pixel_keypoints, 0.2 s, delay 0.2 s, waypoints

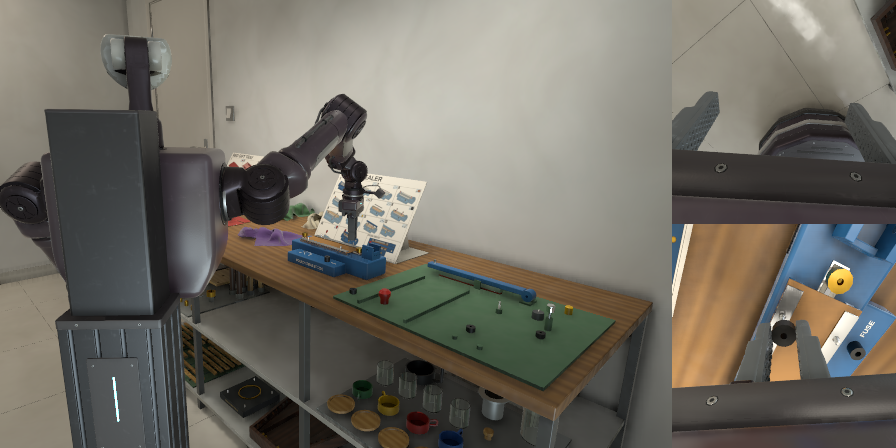R 53 37 1444, -2 97 23, -26 22 -94, 20. L -593 246 1450, -2 97 23, 100 0 7, 110. Base. Camera 1237, 2 -97 -23

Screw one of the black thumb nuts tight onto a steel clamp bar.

R517461500517514494515517506 L315559500338611500297612500 B499499499
